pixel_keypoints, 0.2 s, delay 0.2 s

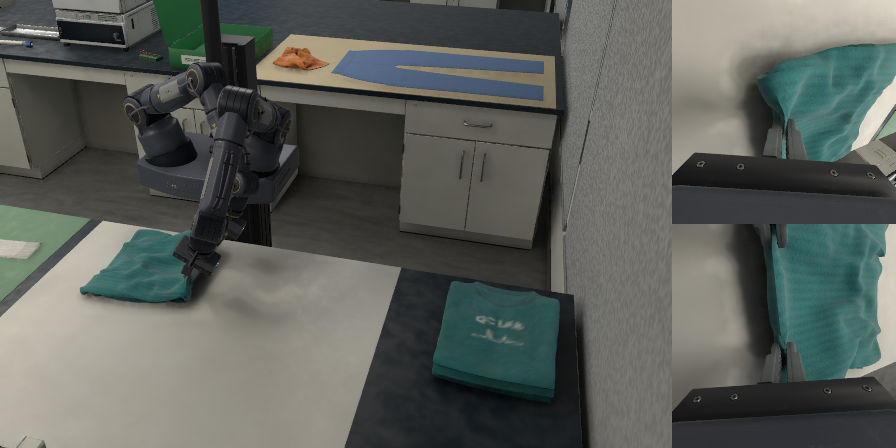R -356 68 1909, -47 79 39, -87 -50 -4, 6. L -391 137 1801, -36 58 73, -87 -50 -4, 5. Base. Camera 1128, 0 -85 -53

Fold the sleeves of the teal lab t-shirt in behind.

R400492502384545502379540502 L371547502359580502365585501 B500500500
